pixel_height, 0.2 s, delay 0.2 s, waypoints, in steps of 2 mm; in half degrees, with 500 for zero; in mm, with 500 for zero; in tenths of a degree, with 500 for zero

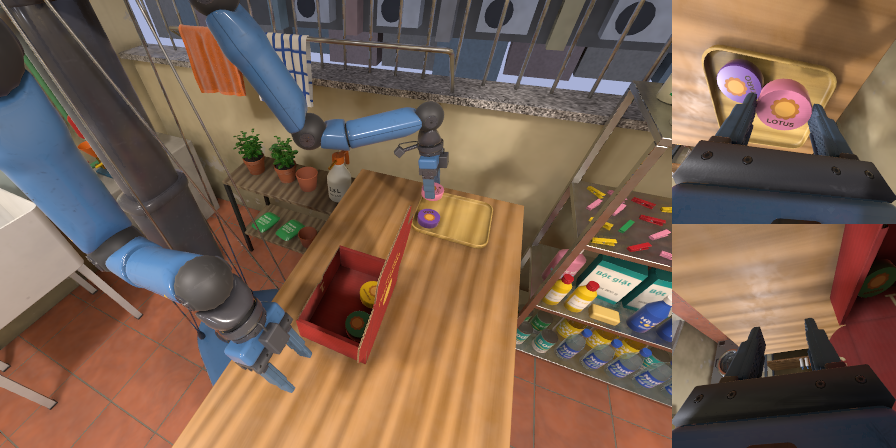R -97 539 189, 45 87 -21, 42 0 91, 50. L 268 590 728, 20 98 -9, 42 0 91, 65. Base. Camera 1574, -3 71 70, 100 5 0

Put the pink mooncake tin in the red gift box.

R292367518 L418186500501500501493 B500500500
